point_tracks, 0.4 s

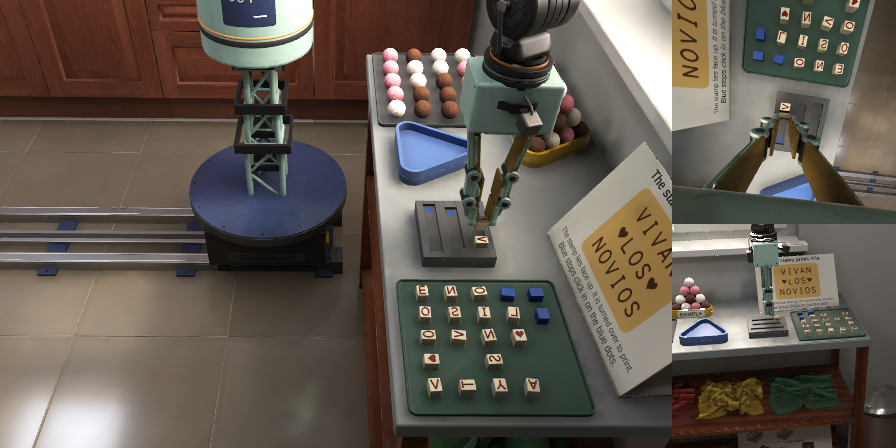R 232 -24 1025, -4 76 65, -100 -2 -4, 19. Base. Camera 751, 1 -73 -68
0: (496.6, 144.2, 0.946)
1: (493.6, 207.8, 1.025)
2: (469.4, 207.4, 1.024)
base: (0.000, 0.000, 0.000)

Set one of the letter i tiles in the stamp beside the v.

0: (496.8, 146.8, 0.948)
1: (490.5, 209.5, 1.028)
2: (471.8, 209.0, 1.027)
